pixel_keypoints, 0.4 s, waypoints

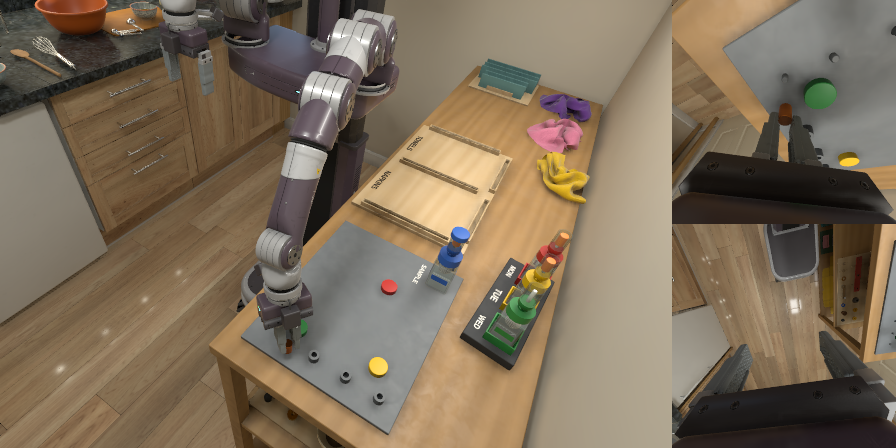R -337 -331 931, -10 71 70, 85 43 -31, 94. L -95 237 802, 1 87 49, 91 -21 36, 18. Base. Camera 1641, 10 -71 -69

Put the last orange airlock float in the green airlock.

R347205500337275500373298500 L447599489460666488444674491 B500501500
